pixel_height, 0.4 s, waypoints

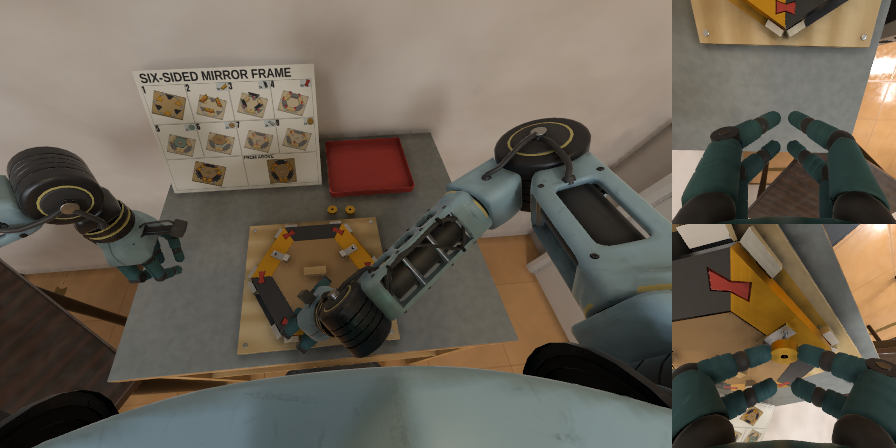R -55 533 127, -36 90 25, -57 0 -82, 20, tips 19 -18 109, 19 19 109, -19 15 107, -19 -14 107. L -313 447 192, 0 100 0, 10 0 -99, 7, tips 19 12 131, 19 -11 131, -19 -12 131, -19 11 131. Base. Head -5 58. Camera 587, 0 85 53, 100 0 0

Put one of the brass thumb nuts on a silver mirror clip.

R308311044500500500485t500503499i500496497m500499500r500501500 L166262140500500500501i500500500m500500500r500500500 B500500500
